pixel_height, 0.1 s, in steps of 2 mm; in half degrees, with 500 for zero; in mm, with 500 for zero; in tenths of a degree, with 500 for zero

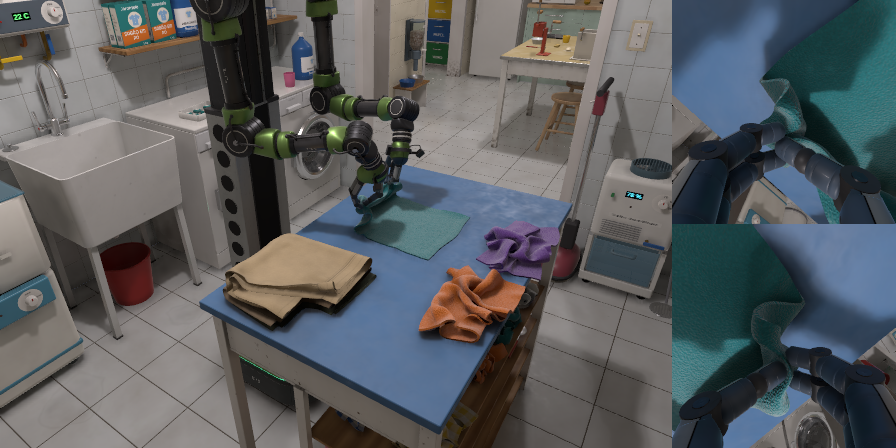R 59 702 1313, -23 96 15, -95 -19 -26, 0, tips 0 -6 141, 12 9 144, -12 10 144. L 153 693 1444, -23 96 16, 12 19 -97, 0, tips 0 1 140, 12 -8 145, -12 -3 143. Base. Camera 1638, -2 51 86, 100 3 0

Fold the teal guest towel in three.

R369206466505501507500t500521487i500480490m500481491 L396184470504501507500t500479487i500521489m500516492 B500500500
